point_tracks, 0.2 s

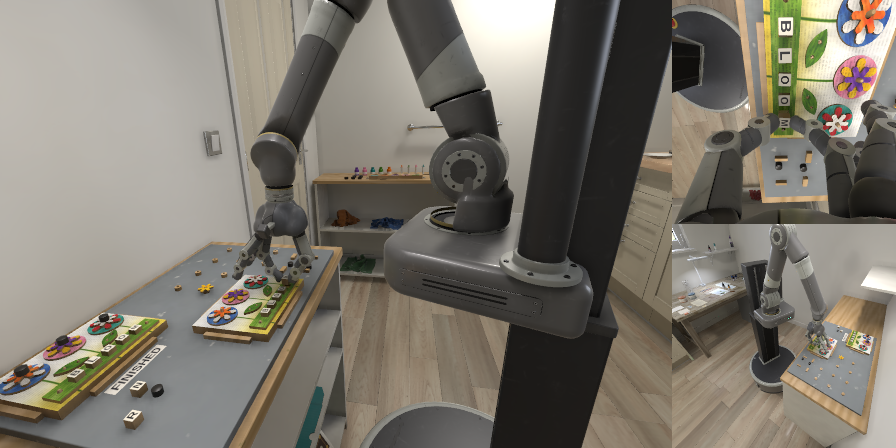R -116 114 706, 1 94 33, -97 -7 25, 12, tips 0 -18 176, 30 106 170, 0 17 178, -30 114 166. Base. Camera 401, -5 -95 -32
0: (280.9, 223.1, 0.666)
1: (291.1, 273.1, 0.702)
2: (278.2, 271.5, 0.710)
3: (0.000, -0.018, 0.176)
4: (0.030, 0.106, 0.170)
5: (0.000, 0.017, 0.178)
6: (-0.030, 0.114, 0.166)
base: (0.000, 0.000, 0.000)

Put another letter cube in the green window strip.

0: (281.2, 224.0, 0.666)
1: (288.9, 273.6, 0.704)
2: (280.8, 272.6, 0.709)
3: (0.000, -0.015, 0.175)
5: (0.000, 0.012, 0.176)
6: (-0.030, 0.115, 0.166)
